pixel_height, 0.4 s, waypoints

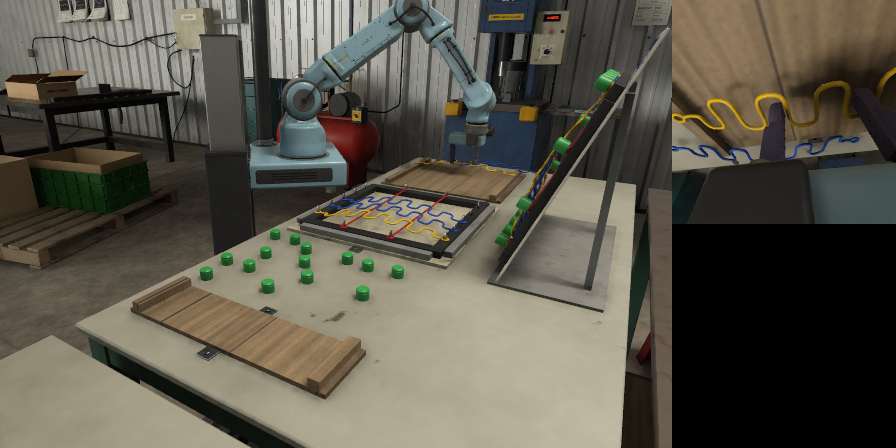R 428 334 1419, 0 100 0, -85 0 53, 60. Base. Camera 375, 0 36 93, 100 0 0

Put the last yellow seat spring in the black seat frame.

R472161041499500500455 B500500501
